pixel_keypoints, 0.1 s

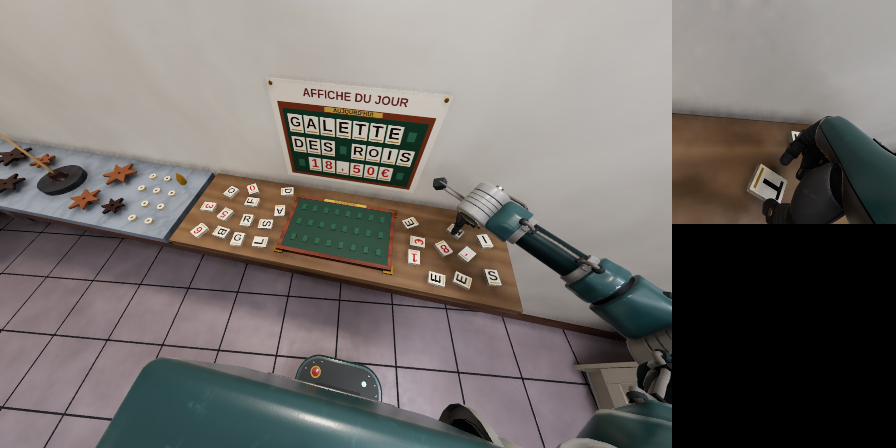R 365 6 662, 0 57 82, 74 -55 38, 24, tips 15 20 124, 15 75 125, 6 43 74, -10 40 66, -22 39 59. Base. Camera 1466, 0 -57 -82

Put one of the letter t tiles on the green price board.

R642463505617510501626495506t500500500i500500500r500500499l501500499 B500500500
